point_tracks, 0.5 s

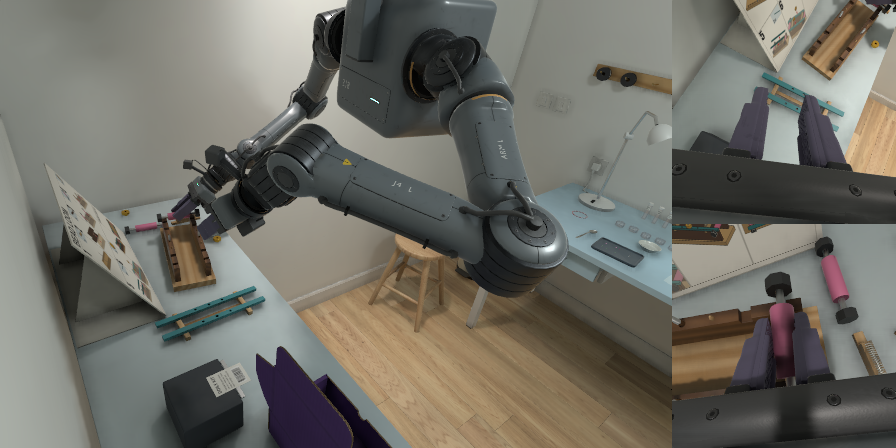R -482 -33 1264, -74 67 2, -43 -51 74, 21. L -222 4 753, -65 34 68, 56 -38 73, 30. Base. Camera 765, 10 -85 -52
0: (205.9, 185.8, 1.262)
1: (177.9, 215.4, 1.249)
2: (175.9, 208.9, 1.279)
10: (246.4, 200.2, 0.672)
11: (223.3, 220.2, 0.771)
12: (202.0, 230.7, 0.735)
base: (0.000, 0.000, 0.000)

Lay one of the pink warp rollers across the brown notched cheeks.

0: (205.9, 188.7, 1.267)
1: (177.6, 216.7, 1.262)
2: (176.6, 213.4, 1.277)
